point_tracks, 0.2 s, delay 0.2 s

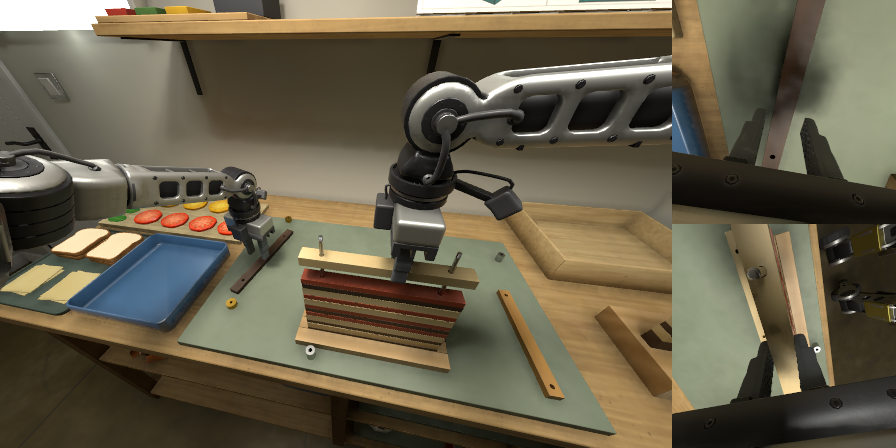R 93 63 333, 0 79 61, -18 60 -78, 23. L -213 76 612, 0 79 61, 92 25 -32, 38. Base. Head 0 38. Camera 502, 0 -79 -61
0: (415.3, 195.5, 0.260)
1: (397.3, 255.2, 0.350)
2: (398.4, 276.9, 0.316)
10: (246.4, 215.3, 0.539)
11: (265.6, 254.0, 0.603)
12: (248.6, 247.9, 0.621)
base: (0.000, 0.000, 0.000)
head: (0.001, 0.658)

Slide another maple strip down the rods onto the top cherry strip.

0: (409.8, 218.7, 0.280)
1: (394.1, 274.9, 0.361)
2: (394.4, 285.0, 0.346)
10: (249.7, 226.5, 0.560)
11: (268.0, 262.7, 0.624)
12: (251.4, 256.5, 0.643)
